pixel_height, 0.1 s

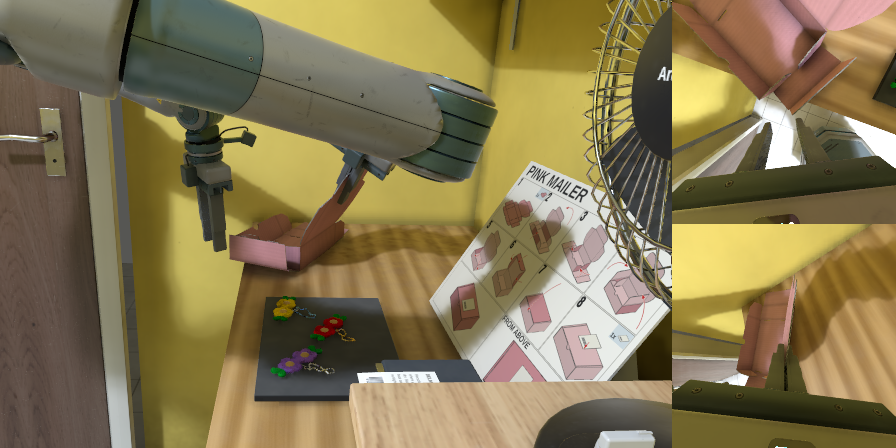R 23 266 1056, -25 80 54, 82 48 -32, 2. L -223 354 1004, 5 99 13, 55 8 -83, 44. Base. Camera 416, 1 30 96, 100 -5 0

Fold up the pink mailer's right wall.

R340196147500500499498 L215250038 B500500500
